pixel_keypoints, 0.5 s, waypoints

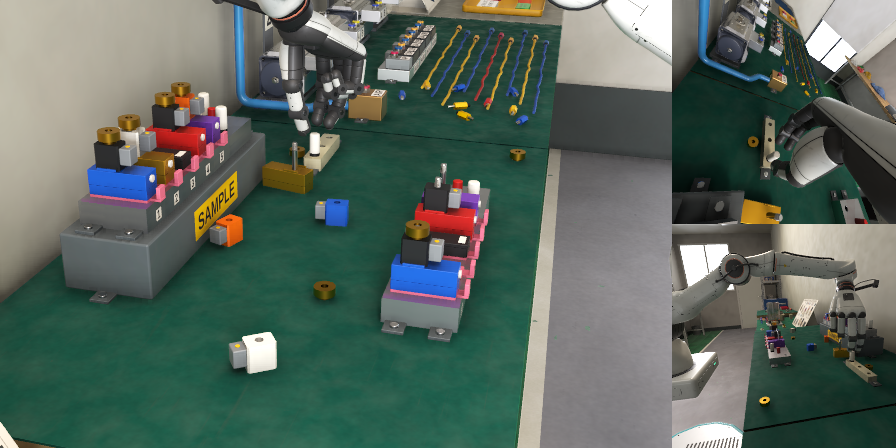R -36 -169 1415, -2 91 42, 60 -32 73, 29, tips 21 42 177, 34 92 178, 9 92 178, -14 57 94, -30 56 85. Base. Camera 517, 2 -91 -41

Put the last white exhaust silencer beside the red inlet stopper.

R476255508466370506486357509t500500500i500500500m500500500r500500500l500500500 B500500500
